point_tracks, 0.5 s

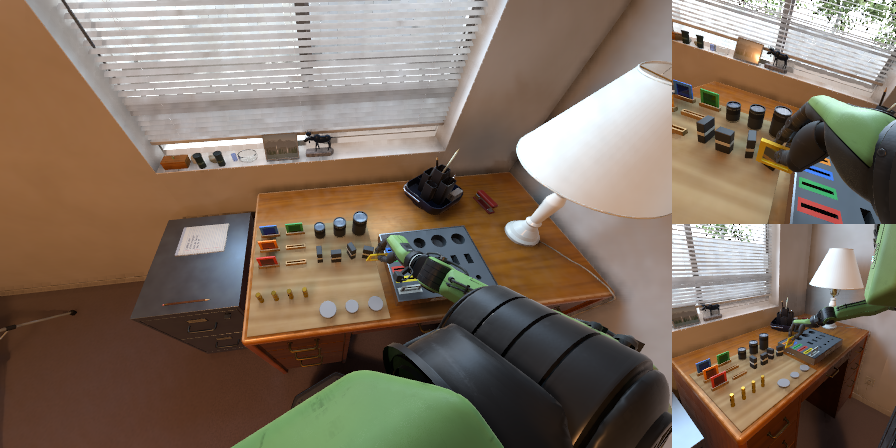R 143 99 773, -38 38 84, -8 -92 38, 0, tips 15 38 124, 24 53 125, 5 53 124, -10 43 56. Base. Head -28 52. Camera 812, 0 -62 -79
0: (402.0, 241.9, 0.672)
1: (379.7, 256.7, 0.769)
2: (378.8, 250.7, 0.777)
3: (0.015, 0.038, 0.124)
4: (0.024, 0.053, 0.125)
5: (0.005, 0.053, 0.124)
6: (-0.010, 0.043, 0.056)
base: (0.000, 0.000, 0.000)
head: (-0.488, 0.907)

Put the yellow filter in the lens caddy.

0: (431.7, 250.2, 0.680)
1: (410.4, 270.9, 0.767)
2: (408.6, 265.2, 0.779)
3: (0.017, 0.057, 0.117)
4: (0.020, 0.042, 0.120)
5: (0.005, 0.045, 0.120)
6: (-0.010, 0.042, 0.056)
head: (-0.485, 0.907)
